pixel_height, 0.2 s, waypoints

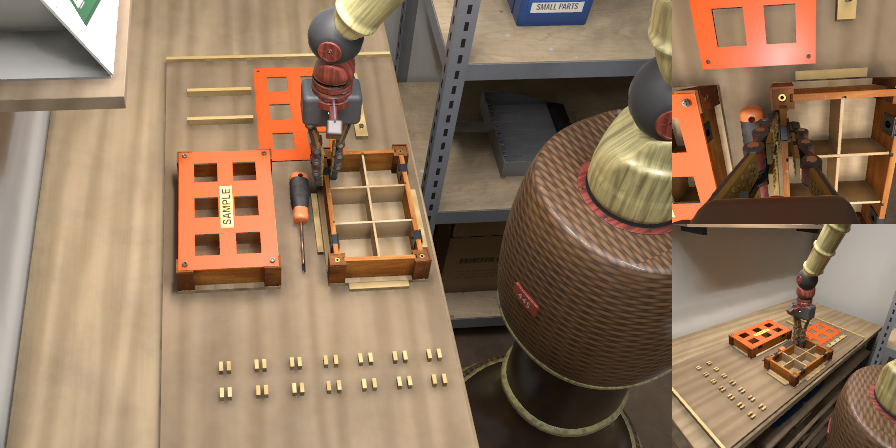R 45 1139 1112, -1 100 0, 100 1 10, 12. Base. Camera 1208, 4 75 66, 100 -5 0

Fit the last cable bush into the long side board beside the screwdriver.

R325169068500500500515 B500500500
